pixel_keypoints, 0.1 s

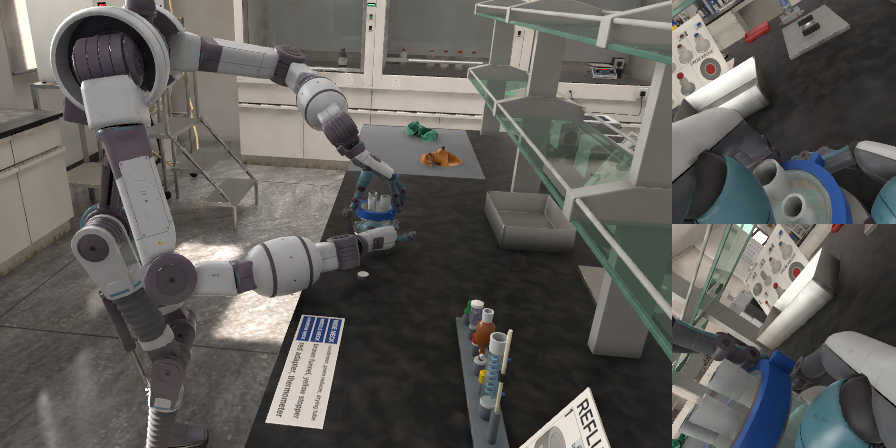R 121 1 1644, -7 -30 95, 99 12 11, 116, tips 12 6 155, 33 108 157, 6 176 138. L 123 -55 1631, -2 93 36, -100 -1 -3, 113, tips 22 13 152, 29 -123 156, 6 -119 155. Base. Camera 1512, 3 -92 -39

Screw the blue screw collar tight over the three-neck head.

R546519500521497501560503500t494527499i499485500m500500500 L542414501521468516558477487t498478504i499514503m501512500 B500500500
